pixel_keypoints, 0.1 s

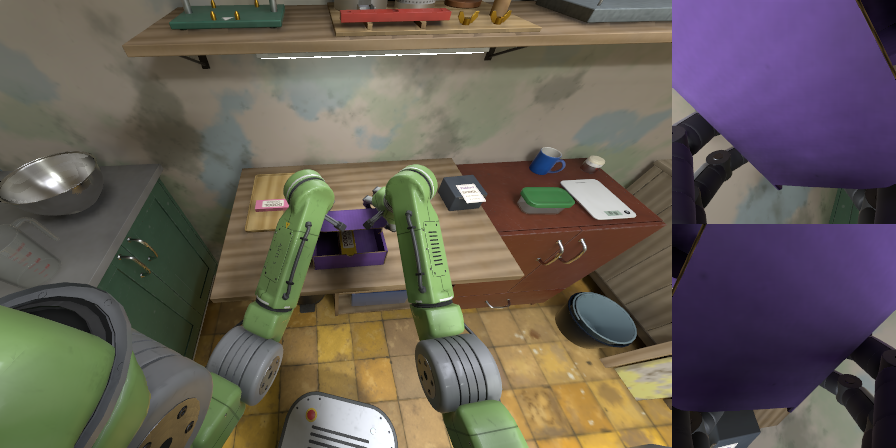R 130 -34 725, -5 12 99, -67 -74 6, 45, tips 19 -31 146, 18 31 147, -18 31 146, -18 -30 147. L -60 -21 714, -4 12 99, -56 82 -12, 45, tips 18 30 146, 18 -31 147, -18 -30 146, -18 29 147. Base. Camera 689, 0 -64 -77

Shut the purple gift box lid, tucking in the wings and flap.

R555489510551501514537479506t500502500i500499499m500500500r500501500 L477498512473509516484484506t500499501i500502500m500500500r500500500 B500500500
